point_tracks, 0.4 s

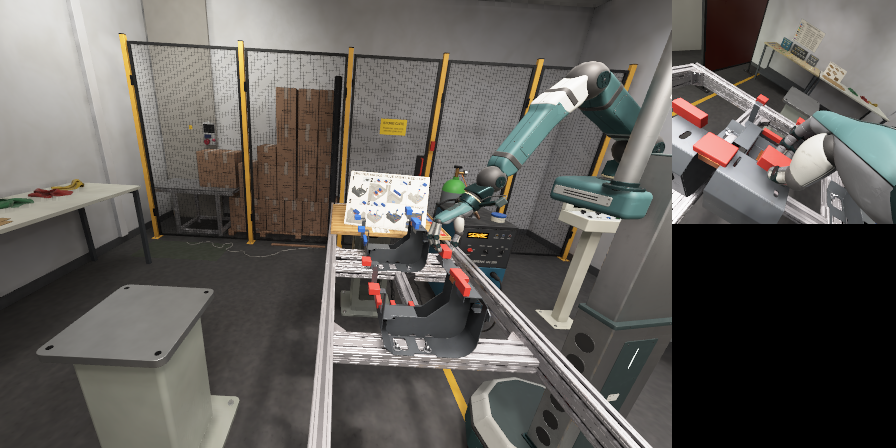R 319 70 819, -7 99 12, -100 -8 2, 18, tips 15 31 125, 21 63 125, 4 64 126. Base. Camera 517, 5 -94 -34
0: (448.9, 206.0, 0.804)
1: (450.5, 247.4, 0.818)
2: (437.5, 246.4, 0.819)
3: (0.015, 0.031, 0.125)
4: (0.021, 0.063, 0.125)
5: (0.004, 0.064, 0.126)
base: (0.000, 0.000, 0.000)

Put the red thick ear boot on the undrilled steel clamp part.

0: (448.5, 208.6, 0.808)
1: (447.5, 249.6, 0.822)
2: (439.6, 249.0, 0.822)
3: (0.016, 0.051, 0.118)
4: (0.020, 0.050, 0.121)
5: (0.004, 0.056, 0.122)
base: (0.000, 0.000, 0.001)
